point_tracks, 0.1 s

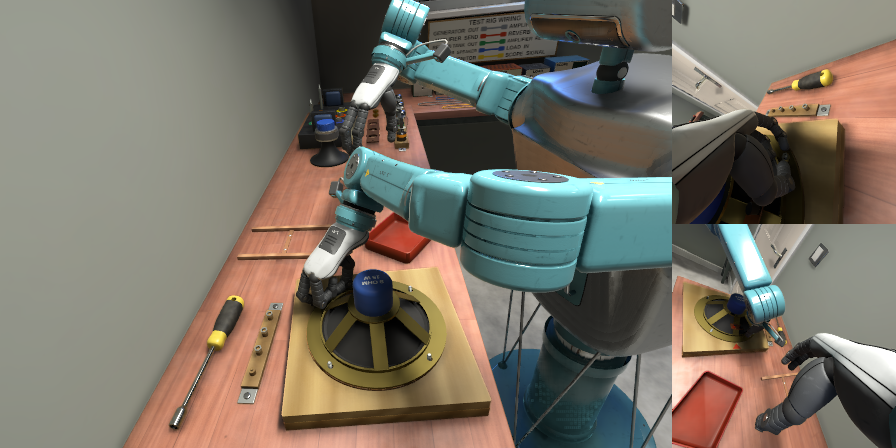R 73 -154 699, 10 84 53, -76 40 -50, 81, tips 15 -1 124, 21 94 126, 4 95 126. L -9 128 617, 10 84 53, 69 -44 57, 4, tips 12 -34 106, 24 -61 108, 7 -44 76. Base. Camera 1310, -10 -84 -53
0: (370.2, 75.9, 0.635)
1: (391.1, 134.7, 0.724)
2: (353.5, 150.2, 0.673)
3: (0.015, -0.001, 0.124)
4: (0.021, 0.094, 0.126)
5: (0.004, 0.095, 0.126)
10: (321.2, 240.8, 0.553)
11: (334.7, 294.7, 0.624)
12: (324.8, 302.8, 0.610)
13: (0.012, -0.034, 0.106)
14: (0.024, -0.061, 0.108)
15: (0.007, -0.044, 0.076)
base: (0.000, 0.000, 0.000)

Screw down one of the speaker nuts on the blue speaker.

0: (370.1, 76.0, 0.635)
1: (391.1, 134.8, 0.724)
2: (353.4, 150.3, 0.673)
3: (0.015, -0.002, 0.124)
4: (0.021, 0.095, 0.126)
5: (0.004, 0.096, 0.125)
10: (321.0, 240.7, 0.553)
11: (334.6, 294.5, 0.624)
12: (324.3, 302.8, 0.610)
13: (0.019, -0.033, 0.106)
14: (0.018, -0.060, 0.108)
15: (0.007, -0.044, 0.075)
